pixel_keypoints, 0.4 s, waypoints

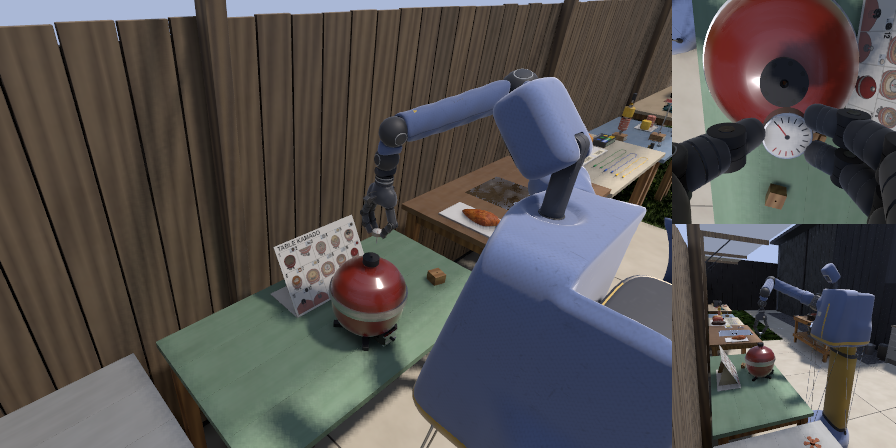R 144 19 1474, -5 85 53, -65 -43 62, 29, tips 0 -26 176, 15 24 178, -15 27 178. Base. Camera 1211, 3 -86 -51

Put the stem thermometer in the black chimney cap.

R540471500540519502533513496t500509497i500494498m500491498 B500500500
